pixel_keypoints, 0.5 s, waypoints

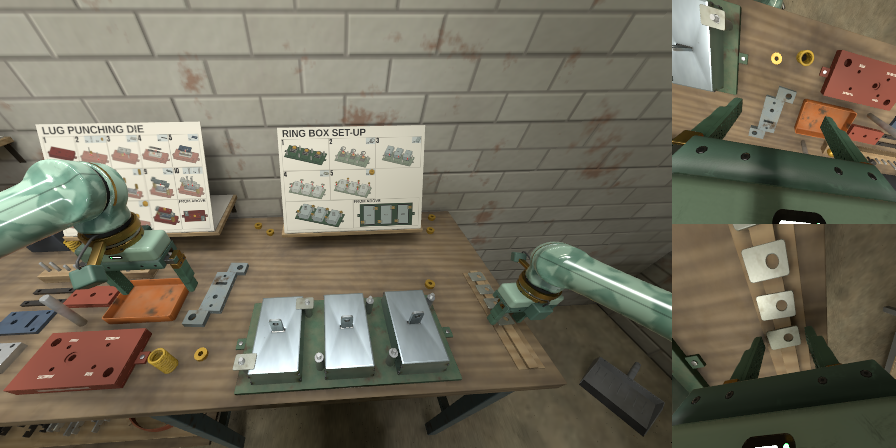R 420 233 569, -1 76 65, 100 -5 7, 57. L -337 116 435, -1 76 65, -100 3 -5, 110. Base. Camera 571, 0 -76 -65

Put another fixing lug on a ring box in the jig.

R694597502662639505672637499 L285522500 B500500500
